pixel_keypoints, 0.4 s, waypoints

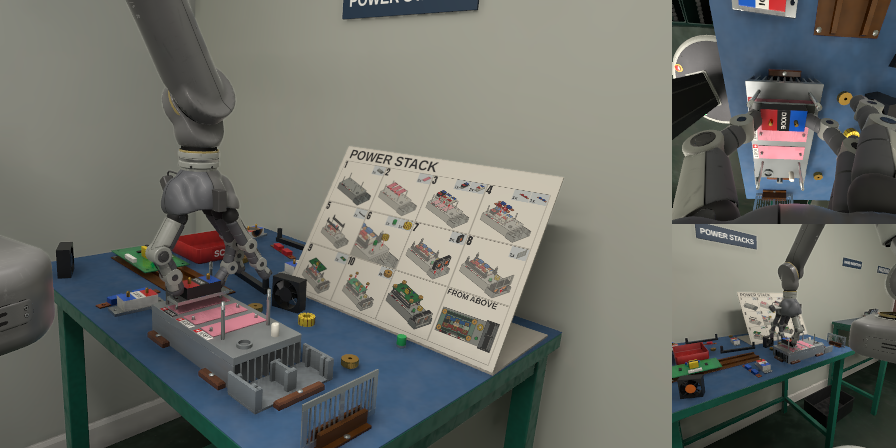R -217 86 854, -6 97 24, 71 -13 69, 55, tips 0 -41 175, 30 95 176, 0 37 178, -30 106 172. Base. Camera 391, 6 -97 -24

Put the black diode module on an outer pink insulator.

R363478502346593508380582497t500510499i500500500m500485496r500501499 B500500500
